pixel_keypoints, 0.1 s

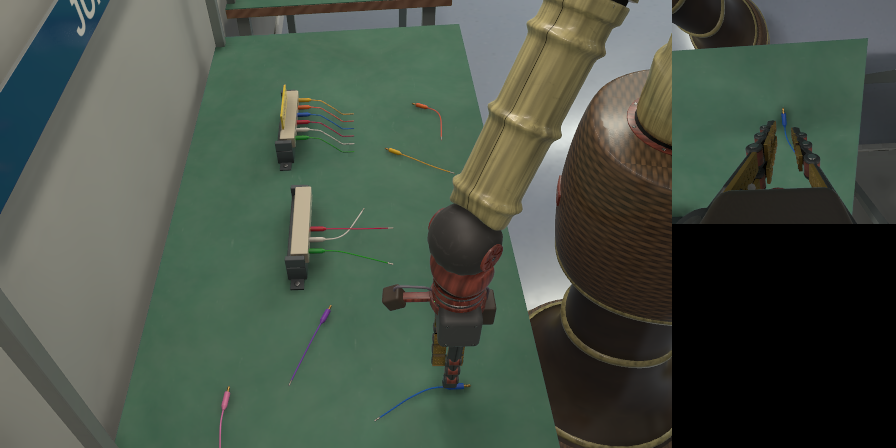R 163 205 917, 7 68 73, -2 73 -68, 24. Base. Camera 879, -7 -68 -73

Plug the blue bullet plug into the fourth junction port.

R617645506609695506613735506
